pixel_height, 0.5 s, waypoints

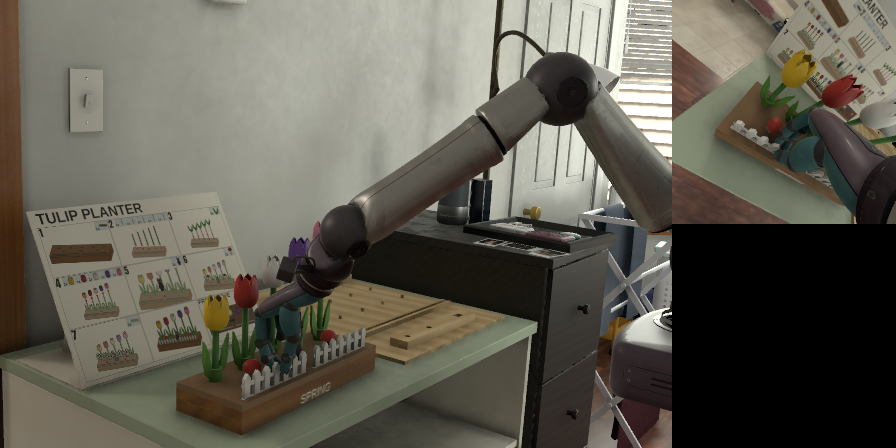R -63 418 1139, 6 100 -3, -81 6 58, 2, tips 15 39 125, 24 56 125, 7 56 126, -10 43 56, -22 42 51. Base. Camera 495, 1 17 98, 100 -5 0

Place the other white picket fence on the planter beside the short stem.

R280363076500500500510t500495500i500505500m500505500r500497508l501497506 B500500500
